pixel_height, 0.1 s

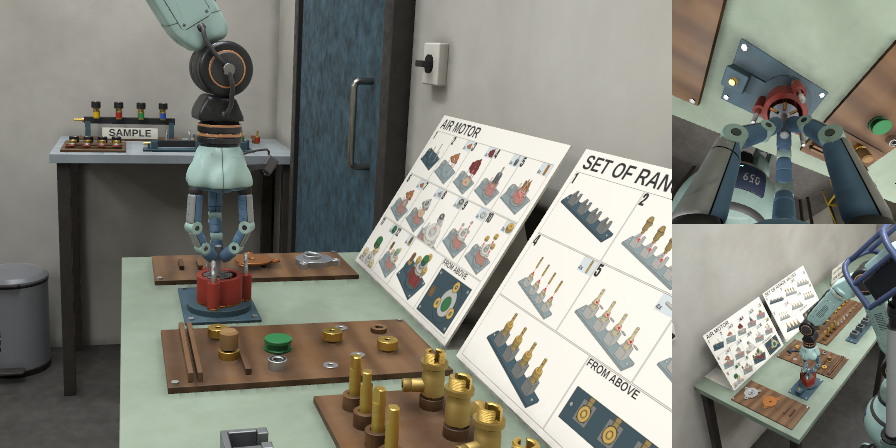R -153 284 1079, 0 100 -1, 26 -1 -97, 4, tips 0 -10 146, 9 5 147, -9 5 147. Base. Camera 364, 1 22 98, 100 -4 0

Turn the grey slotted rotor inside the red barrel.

R217249081500498500498t500514492i481489487m520489486 B500500500
